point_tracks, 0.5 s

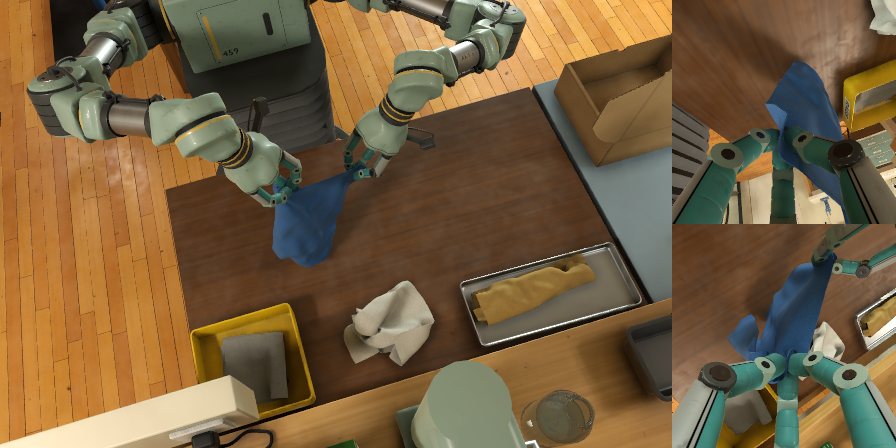R -87 -66 946, 39 27 88, 70 54 -47, 2, tips 0 -7 145, 7 7 146, -6 8 146. L 41 -105 1074, -39 56 73, 43 81 -40, 0, tips 0 9 148, 6 -6 148, -5 -4 148. Base. Camera 1953, -7 -41 -91
0: (246.3, 157.6, 0.840)
1: (279.4, 180.7, 0.951)
2: (287.7, 187.3, 0.941)
3: (0.000, -0.007, 0.145)
4: (0.007, 0.007, 0.146)
5: (-0.006, 0.008, 0.146)
10: (384.6, 125.2, 0.986)
11: (358.5, 172.4, 1.070)
12: (353.8, 164.4, 1.077)
13: (0.000, 0.009, 0.148)
14: (0.006, -0.006, 0.148)
15: (-0.005, -0.004, 0.148)
base: (0.000, 0.000, 0.000)

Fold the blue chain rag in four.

0: (262.5, 164.3, 0.848)
1: (293.6, 186.9, 0.959)
2: (301.9, 192.3, 0.950)
3: (0.000, 0.004, 0.139)
4: (0.002, 0.001, 0.143)
5: (-0.003, 0.002, 0.143)
10: (389.2, 106.9, 0.963)
11: (379.3, 163.6, 1.048)
12: (362.0, 143.3, 1.068)
13: (0.000, -0.019, 0.131)
14: (-0.025, 0.015, 0.121)
15: (0.026, 0.015, 0.122)
